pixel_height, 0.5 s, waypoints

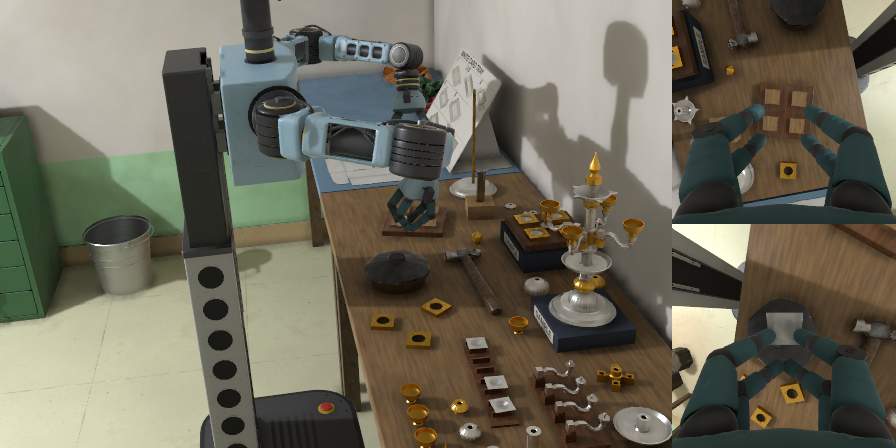R 110 825 1638, -28 95 15, 91 21 36, 17, tips 19 -16 130, 19 18 130, -19 6 127, -19 -7 127. L 143 748 1925, 0 92 -39, -99 5 11, 40, tips 18 28 131, 19 -28 131, -19 -28 131, -19 28 131. Base. Camera 967, -3 45 89, 100 6 0

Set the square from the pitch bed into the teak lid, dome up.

R414199170527558561485t500509497i500486495m500497499r500503499 L418151205425488501499i500500500m500499500r500501500 B500500500
